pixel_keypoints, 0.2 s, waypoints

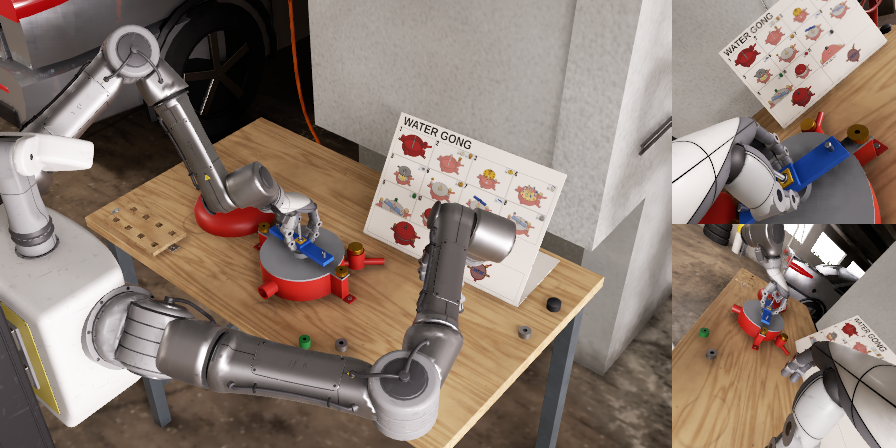R 201 125 1603, 3 78 62, -43 -55 71, 90, tips 10 -2 134, 25 104 136, 6 104 135, -11 44 72. L -78 36 1856, 2 78 63, -70 46 -54, 29, tips 15 -27 135, 26 -73 135, 7 -73 136, -11 -46 60. Base. Camera 1273, -3 -78 -62

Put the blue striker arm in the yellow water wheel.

R607524500617619504591574496t501509500i500491500m500490500r500500500 L461459500455532499473514501t500500499i500499500m500499500r500501501 B500500500
